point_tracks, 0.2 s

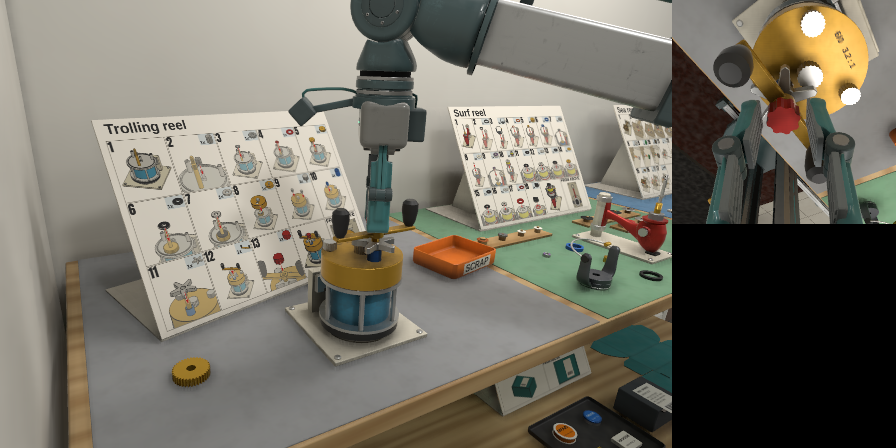R 50 -12 550, -3 95 32, 2 -32 95, 34. Base. Camera 336, 3 -95 -32
0: (381.9, 112.2, 0.512)
1: (377.3, 220.3, 0.525)
2: (374.3, 207.1, 0.575)
base: (0.000, 0.000, 0.000)

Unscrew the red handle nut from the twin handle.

0: (382.0, 112.3, 0.511)
1: (376.8, 217.9, 0.533)
2: (374.8, 209.3, 0.566)
